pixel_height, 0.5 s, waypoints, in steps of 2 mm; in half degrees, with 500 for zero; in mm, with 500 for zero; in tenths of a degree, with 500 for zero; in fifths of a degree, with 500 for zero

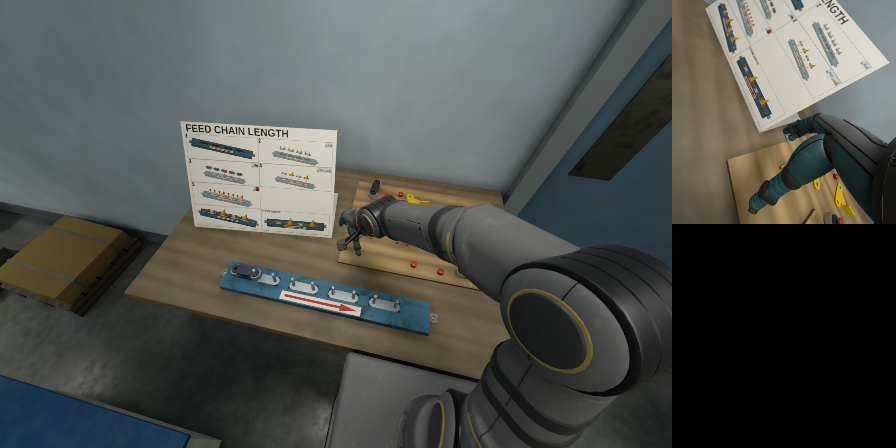R 38 551 416, 1 100 1, -34 0 94, 81, tips 13 -11 103, 20 89 104, 5 89 105. Base. Head 13 50. Camera 1504, 0 77 64, 100 0 0

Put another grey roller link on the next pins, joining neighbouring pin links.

R412223477500570501500t500500501i500500500m500500500 B500500500
